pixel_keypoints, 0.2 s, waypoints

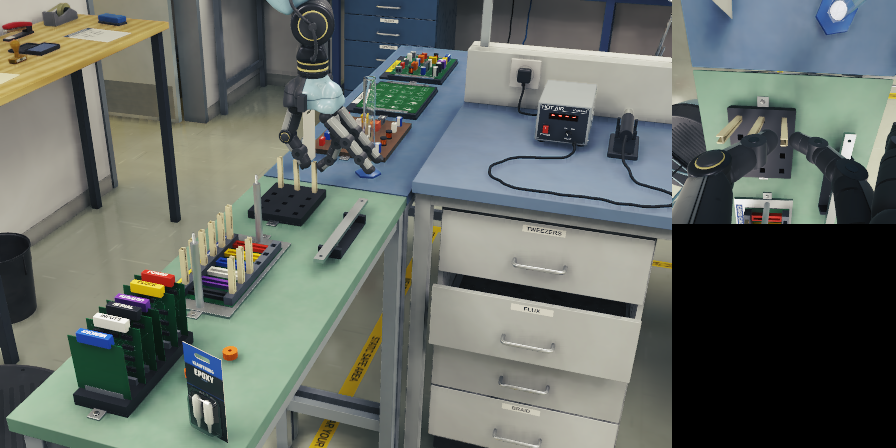R -44 -129 1631, 0 89 46, 94 16 -30, 12, tips 0 -19 176, 30 122 159, 0 16 178, -30 124 157. Camera 1470, 0 -89 -46

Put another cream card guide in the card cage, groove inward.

R477319501472403500483405502t500505500i500502498m500495500r500500500
